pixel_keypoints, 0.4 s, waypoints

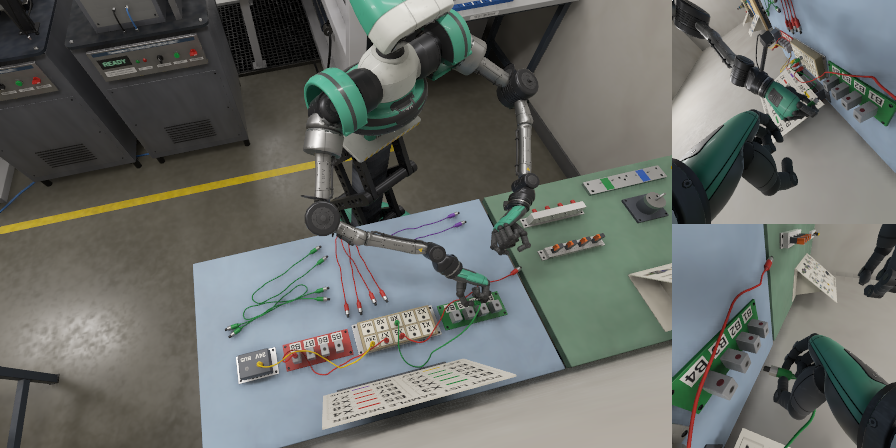R 416 244 1059, 21 97 11, 97 -22 7, 2, tips 17 34 106, 19 57 108, 6 45 62, -10 43 55, -22 42 50. L 515 88 1031, 23 92 -31, 97 -22 8, 15, tips 17 -26 106, 18 -67 107, 6 -43 74, -10 -40 66, -21 -39 60. Base. Camera 2021, -3 -47 -88

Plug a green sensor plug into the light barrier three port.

R630570521637629508642627508t502510496i501489494m500499501r500500500l501499501 L661487500683541500670546500i500499500m500500501r500500500l500500500
